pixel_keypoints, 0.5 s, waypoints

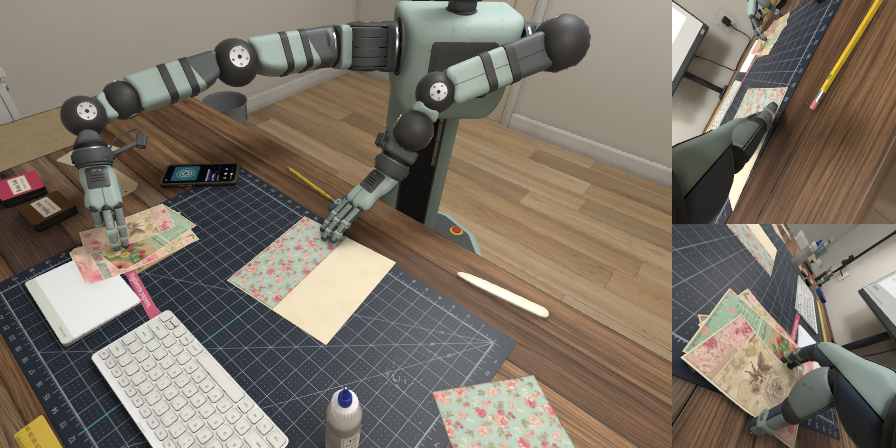R -394 9 765, -9 81 58, 45 55 -70, 77, tips 11 -5 105, 20 84 106, 5 85 106, -8 34 50. L 51 1 820, 2 77 63, 84 -36 40, 25, tips 46 -88 62, 22 -121 82, 4 -130 84, -15 -122 81. Camera 536, 2 -75 -66

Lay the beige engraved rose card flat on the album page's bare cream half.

R261395469276471462278504482t501516502i500493501m500491500r500502498 L526421500533494499516505502t500500500i500501500m501502502r500501501
